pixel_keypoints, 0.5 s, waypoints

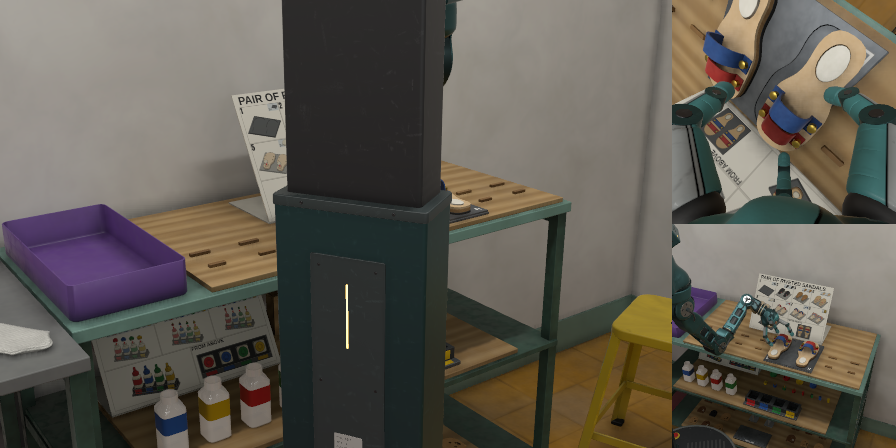R 101 -85 1954, 37 74 56, -69 63 -37, 121, tips 0 -71 152, 52 30 152, -66 38 153. Base. Camera 636, -1 -95 -32

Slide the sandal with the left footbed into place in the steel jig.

R538369518565440507512455499t500500500i499500500m500500500 B500500500
